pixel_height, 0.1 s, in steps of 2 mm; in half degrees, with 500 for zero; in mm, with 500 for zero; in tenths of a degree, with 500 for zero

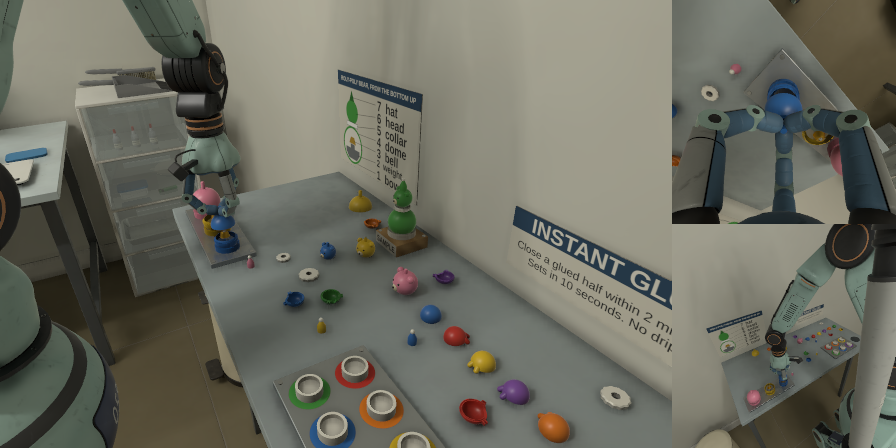R -222 358 719, 0 100 -1, -66 1 75, 3, tips 0 -10 131, 8 5 132, -8 5 132. Base. Camera 1239, -2 47 88, 100 4 0

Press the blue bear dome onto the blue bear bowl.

R221219434500500500497t500504497i492495494m508495494
